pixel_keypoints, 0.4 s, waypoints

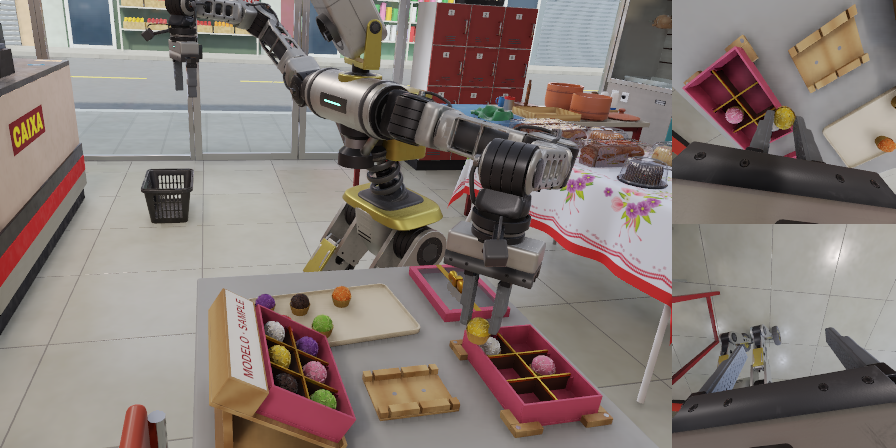R -396 -355 1382, -5 92 38, -51 -35 78, 110. L 193 126 697, -6 92 38, -85 -25 47, 28. Camera 455, 6 -92 -38

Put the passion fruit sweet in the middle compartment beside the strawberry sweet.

R347226500 L693559485659673485691690488
